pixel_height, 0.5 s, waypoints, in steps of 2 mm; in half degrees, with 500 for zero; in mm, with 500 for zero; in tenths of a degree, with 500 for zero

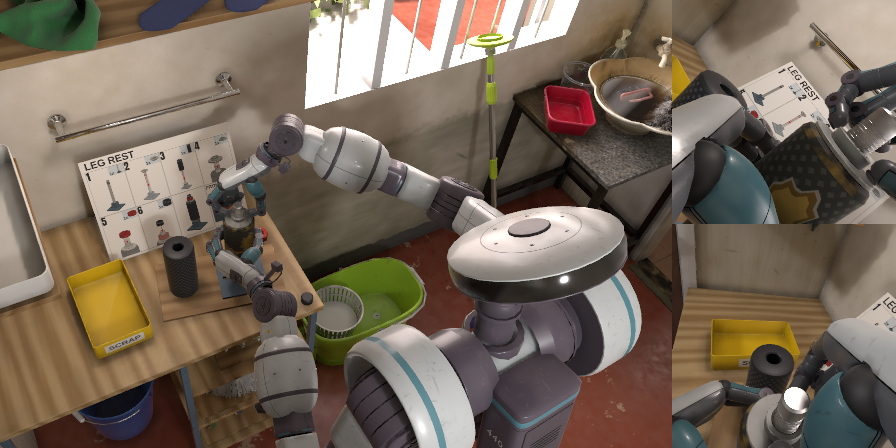R -146 1280 1096, 0 96 -29, -100 0 -1, 28, tips 24 25 133, 25 91 135, 8 54 93. L -147 1359 1099, 3 16 99, 100 0 -3, 68, tips 31 -11 153, 31 -99 154, 6 -100 154. Base. Camera 2348, 6 76 65, 100 -8 0

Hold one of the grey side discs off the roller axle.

R236216531500500500492t500504499i501492500m500500500 L237237489498500499485t494462493i498526495m500513497 B500500500
